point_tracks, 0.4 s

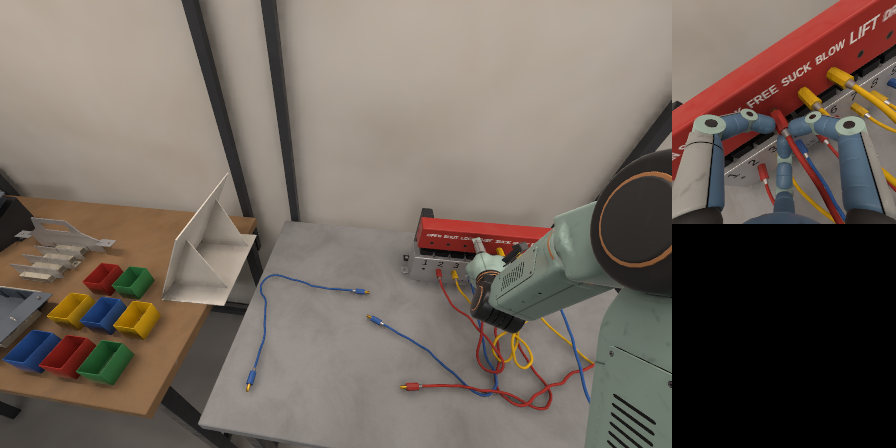R 391 85 723, 38 -26 89, 41 91 9, 14, tips 0 -19 133, 12 7 133, -10 6 133. Base. Camera 1565, 0 -75 -66
0: (488.4, 274.8, 0.617)
1: (480.7, 249.6, 0.722)
2: (485.4, 261.1, 0.725)
3: (0.000, -0.019, 0.133)
4: (0.012, 0.007, 0.133)
5: (-0.010, 0.006, 0.133)
base: (0.000, 0.000, 0.000)

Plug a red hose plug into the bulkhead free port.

0: (485.9, 270.9, 0.626)
1: (479.6, 248.7, 0.731)
2: (482.4, 255.4, 0.733)
3: (0.000, 0.000, 0.119)
4: (-0.012, -0.007, 0.109)
5: (0.014, -0.008, 0.108)
